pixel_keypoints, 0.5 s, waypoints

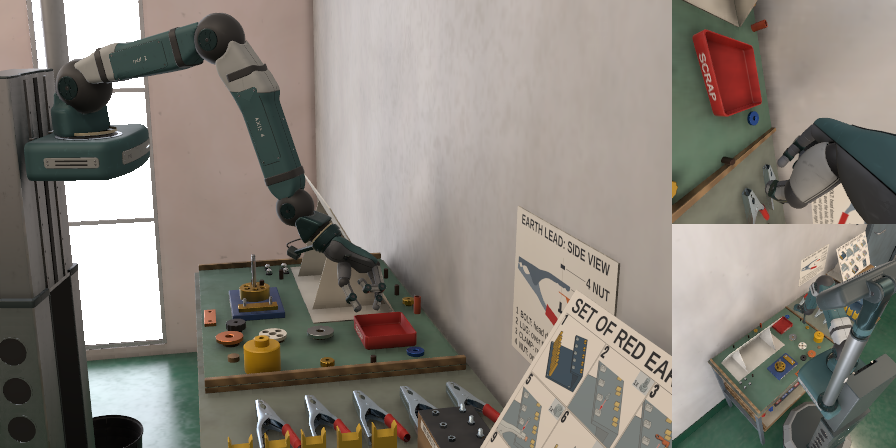R 59 156 1566, 18 91 -38, 94 -4 34, 12, tips 15 28 124, 15 66 125, 6 43 75. Base. Camera 685, -1 -97 -25

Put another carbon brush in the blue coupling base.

R517601514527685509544679509t500500500i500500500m500500500
